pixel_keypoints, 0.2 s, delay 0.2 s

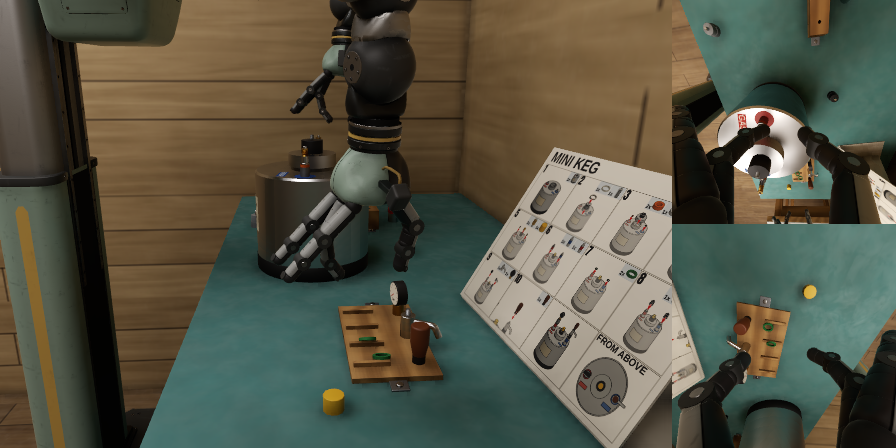R 36 49 652, -4 93 37, -94 9 -33, 65, tips 0 -48 145, 23 102 129, 0 34 147, -23 103 129. L 10 -236 1162, -6 98 19, 99 8 -10, 31, tips 0 25 145, 23 -100 131, 0 -24 147, -23 -98 133. Base. Camera 388, 0 -96 -28

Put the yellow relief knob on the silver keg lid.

R504522462528661443477672457t500515500i500500500m500493500r500499501 L542239555547319533523317547t500504500i500497497m500497500r500495495 B500500500
